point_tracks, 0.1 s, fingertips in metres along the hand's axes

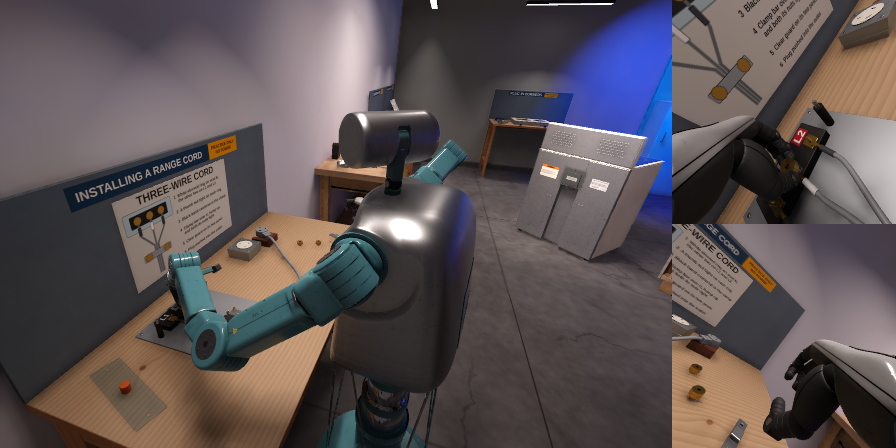R 57 -37 1406, -61 54 58, -58 -80 14, 18, tips 17 23 106, 17 70 108, 6 44 75. L -471 244 986, -4 90 44, 76 31 -57, 15, tips 16 -31 123, 25 -60 125, 9 -62 125. Base. Camera 723, 4 -89 -45
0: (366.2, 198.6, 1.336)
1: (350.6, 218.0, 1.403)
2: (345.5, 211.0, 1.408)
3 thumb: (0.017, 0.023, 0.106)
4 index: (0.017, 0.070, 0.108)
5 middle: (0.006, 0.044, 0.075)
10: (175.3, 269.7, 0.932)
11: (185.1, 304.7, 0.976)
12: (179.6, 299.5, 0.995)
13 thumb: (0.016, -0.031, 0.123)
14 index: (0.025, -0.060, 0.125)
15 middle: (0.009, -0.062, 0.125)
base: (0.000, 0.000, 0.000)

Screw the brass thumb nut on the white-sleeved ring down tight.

0: (366.2, 198.5, 1.336)
1: (350.6, 218.0, 1.403)
2: (345.5, 211.0, 1.409)
10: (174.7, 270.0, 0.931)
11: (182.9, 304.1, 0.978)
12: (180.8, 300.6, 0.991)
13 thumb: (0.019, -0.065, 0.107)
14 index: (0.021, -0.042, 0.117)
15 middle: (0.005, -0.043, 0.116)
